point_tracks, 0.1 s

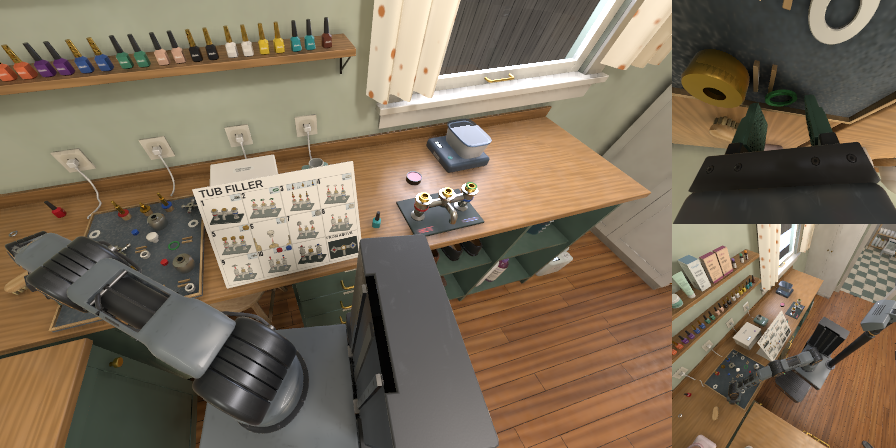R -760 187 752, -32 67 67, 62 68 -38, 48. Base. Head -95 52. Camera 740, 0 -62 -79
0: (46.2, 265.6, 0.671)
1: (60.7, 280.3, 0.765)
2: (66.5, 299.3, 0.739)
base: (0.000, 0.000, 0.000)
head: (-1.657, 0.906)

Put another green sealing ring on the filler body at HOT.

0: (47.7, 266.4, 0.675)
1: (62.0, 280.9, 0.769)
2: (67.8, 299.8, 0.743)
head: (-1.654, 0.907)
